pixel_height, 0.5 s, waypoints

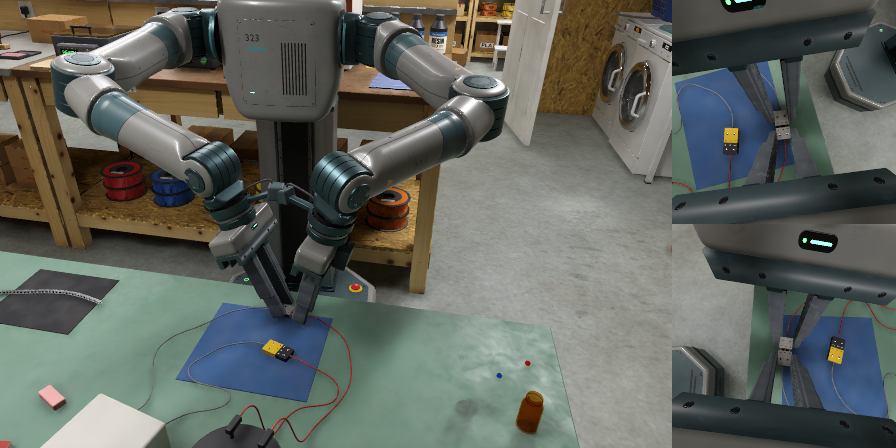R -89 557 671, 38 91 -13, -32 0 -95, 23. L -49 557 658, -23 97 8, 32 0 95, 23. Camera 575, 1 51 86, 100 -1 0

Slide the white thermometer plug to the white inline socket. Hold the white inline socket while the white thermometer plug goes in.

R281303019500500500477 L302309017500501502477
